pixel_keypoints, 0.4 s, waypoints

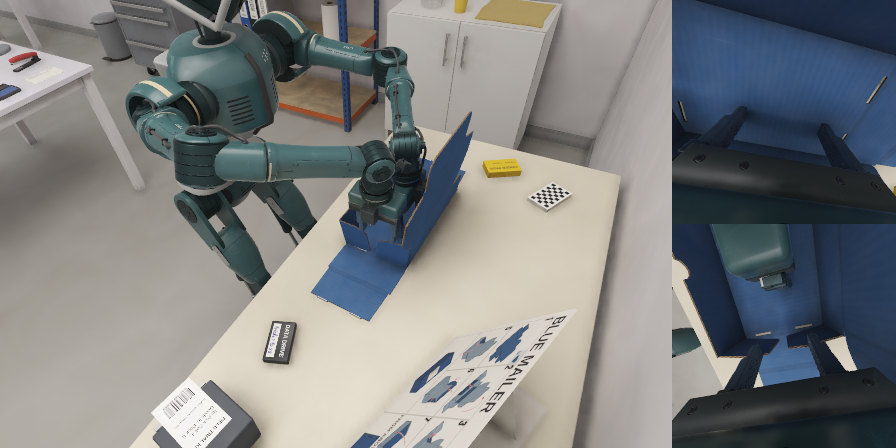R 93 15 925, 10 62 78, 86 35 -38, 64. L 185 -13 1050, 16 74 65, 54 -62 57, 100. Base. Camera 762, -6 -70 -71

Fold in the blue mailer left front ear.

R539465517529512511558527512 L570440511582474512560520509 B500500500
